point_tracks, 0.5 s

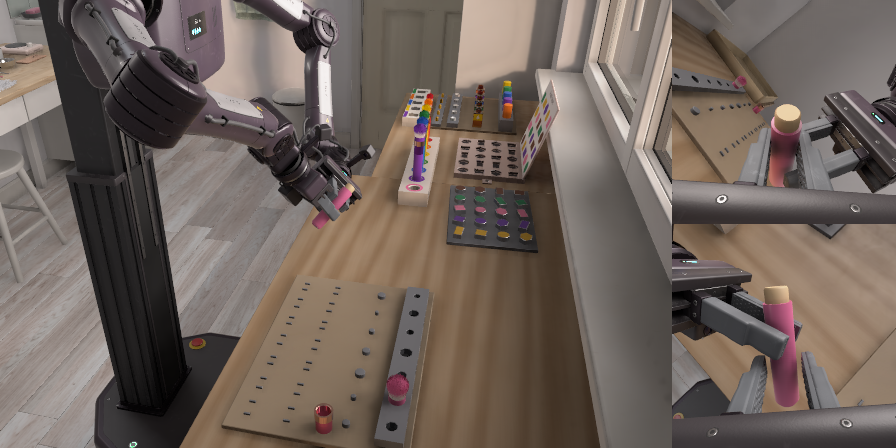R -18 -28 1200, 46 55 70, 59 40 -70, 32. L 4 -46 1210, 3 43 -90, -67 -66 -34, 22. Base. Camera 692, 0 -87 -50
0: (295.0, 171.7, 1.116)
1: (318.3, 203.7, 1.218)
2: (333.6, 213.9, 1.182)
10: (335.1, 177.6, 1.318)
11: (330.1, 192.5, 1.203)
12: (344.2, 206.7, 1.217)
base: (0.000, 0.000, 0.000)

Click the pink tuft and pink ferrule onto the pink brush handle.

0: (290.5, 167.6, 1.101)
1: (312.9, 199.5, 1.206)
2: (331.3, 211.7, 1.163)
10: (335.2, 177.6, 1.318)
11: (333.6, 196.0, 1.206)
12: (340.8, 203.3, 1.214)
